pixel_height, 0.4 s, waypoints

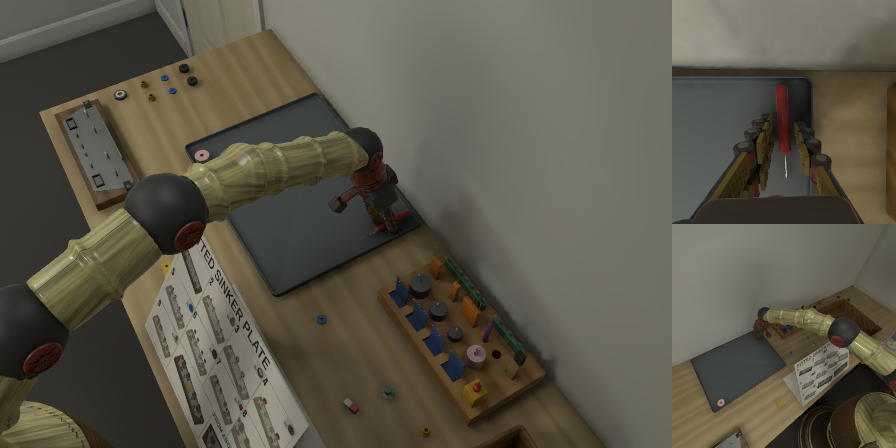R 97 1165 846, 22 96 15, 55 0 -84, 28. Base. Camera 1196, -1 81 58, 100 1 0

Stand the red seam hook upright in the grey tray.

R385220028500501500479 B500500500
